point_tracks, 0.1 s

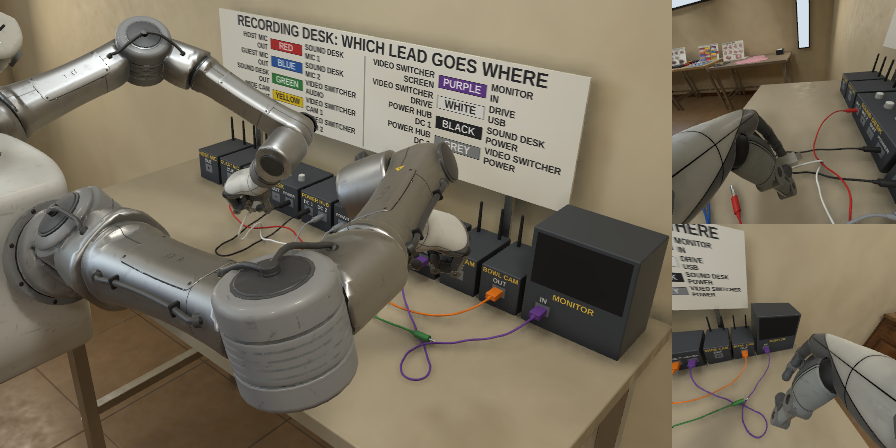R 139 64 1016, -6 61 79, 99 -5 11, 10, tips 17 32 122, 18 69 124, 7 47 80, -11 43 71. L -176 -31 1458, 13 62 77, 96 13 -26, 2, tips 18 -38 122, 19 -64 123, 7 -48 68, -11 -47 60. Base. Camera 1609, 0 -89 -45
0: (442.1, 215.5, 0.921)
1: (417.8, 265.9, 1.014)
2: (437.3, 264.7, 1.017)
3: (0.017, 0.032, 0.122)
4: (0.018, 0.069, 0.124)
5: (0.007, 0.047, 0.080)
6: (-0.011, 0.043, 0.071)
10: (240.3, 171.0, 1.365)
11: (258.2, 209.4, 1.455)
12: (248.6, 208.1, 1.461)
13: (0.018, -0.038, 0.122)
14: (0.019, -0.064, 0.123)
15: (0.007, -0.048, 0.068)
16: (-0.011, -0.047, 0.060)
base: (0.000, 0.000, 0.000)

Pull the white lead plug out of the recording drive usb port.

0: (441.9, 215.3, 0.921)
1: (417.7, 265.8, 1.014)
2: (437.1, 264.6, 1.017)
6: (-0.011, 0.043, 0.072)
10: (220.6, 173.3, 1.372)
11: (234.1, 210.8, 1.466)
12: (225.0, 210.5, 1.467)
13: (0.019, -0.058, 0.114)
14: (0.023, -0.045, 0.112)
16: (-0.011, -0.046, 0.060)
